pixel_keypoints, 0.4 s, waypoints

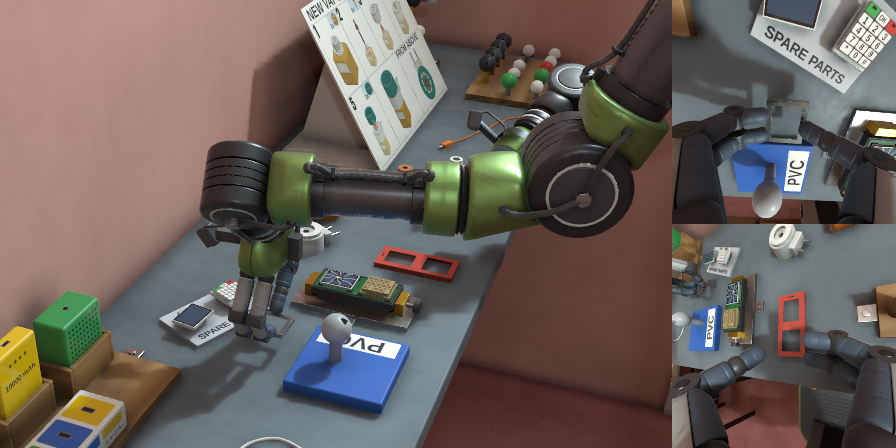R 164 -12 1316, -67 71 22, 22 -8 97, 36, tips 0 -27 129, 12 26 130, -12 26 130. L -82 121 1161, -2 87 49, 35 -46 82, 29, tips 0 23 130, 12 -23 131, -12 -23 131. Camera 712, 2 -87 -49

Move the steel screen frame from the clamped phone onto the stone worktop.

R678392500615488499620484502t500500500i500500500m500500500 L427551506434665500422688510t500491496i500508497m500508497
